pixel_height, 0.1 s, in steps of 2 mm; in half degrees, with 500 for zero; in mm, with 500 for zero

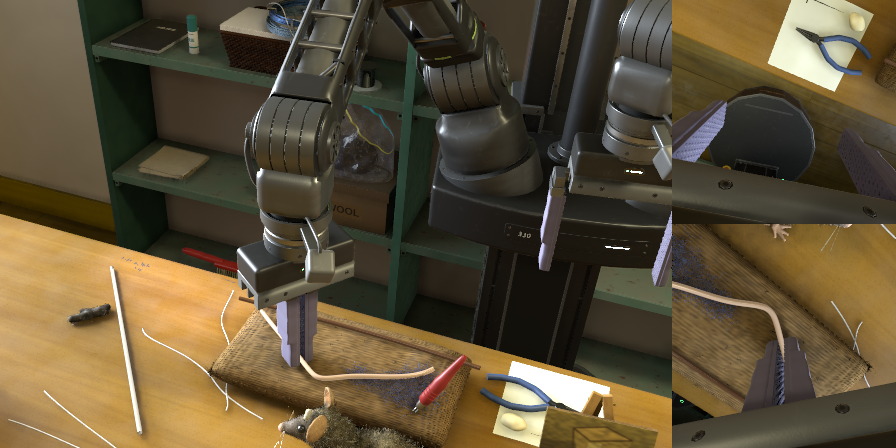R -28 574 609, 0 100 0, -85 0 -52, 5. L 304 485 658, 0 100 0, -98 0 20, 110. Camera 1526, 1 56 83, 100 -3 0

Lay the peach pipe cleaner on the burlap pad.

R296349476500500500510 L602263521500500500500
